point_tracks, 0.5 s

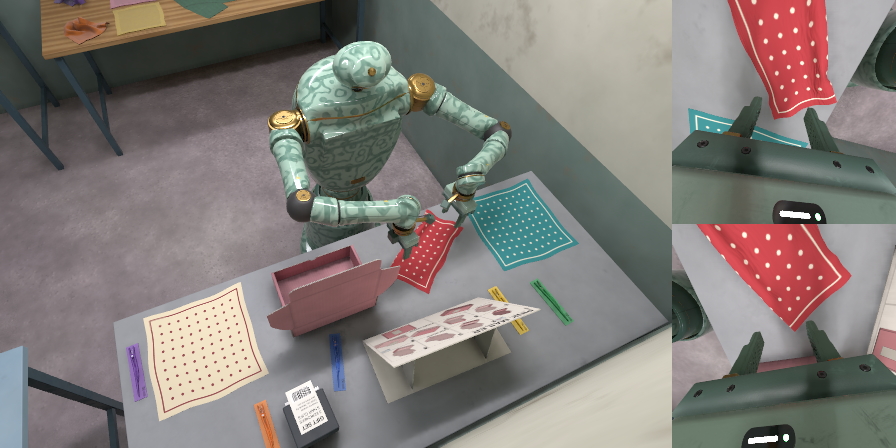R 211 77 1292, 7 55 83, 46 72 -52, 60. L 398 -24 1360, -4 58 81, -45 -74 51, 60. Base. Camera 2039, 1 -55 -84
0: (402.2, 226.6, 1.192)
1: (392.9, 237.4, 1.312)
2: (406.1, 255.9, 1.271)
10: (460.8, 193.6, 1.262)
11: (443.7, 207.8, 1.380)
12: (457.5, 224.7, 1.339)
base: (0.000, 0.000, 0.000)

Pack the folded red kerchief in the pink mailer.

0: (407.4, 223.9, 1.192)
1: (398.8, 233.4, 1.314)
2: (408.9, 253.4, 1.273)
10: (477.7, 204.7, 1.234)
11: (458.7, 216.8, 1.353)
12: (470.2, 235.8, 1.312)
